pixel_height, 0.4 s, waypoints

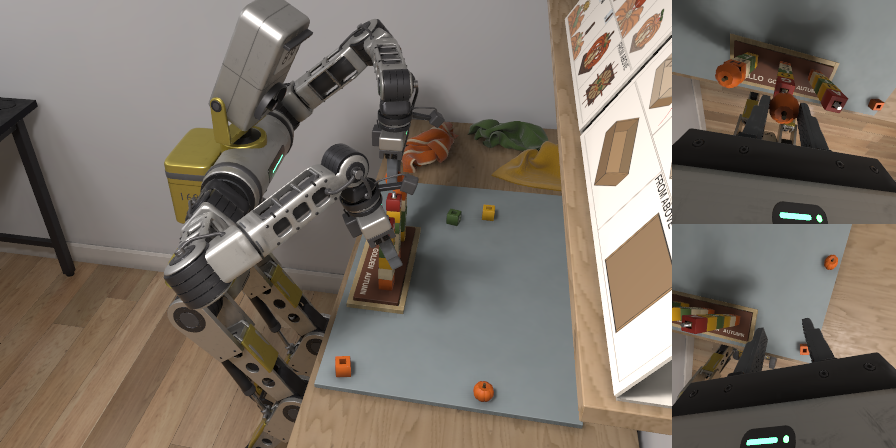R 69 752 940, 36 93 8, 21 1 -98, 47. L 94 762 1211, 0 100 0, -22 0 -98, 36. Base. Camera 1027, -2 59 81, 100 4 0

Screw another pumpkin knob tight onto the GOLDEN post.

R390251275 L393179255500500500490 B500500500
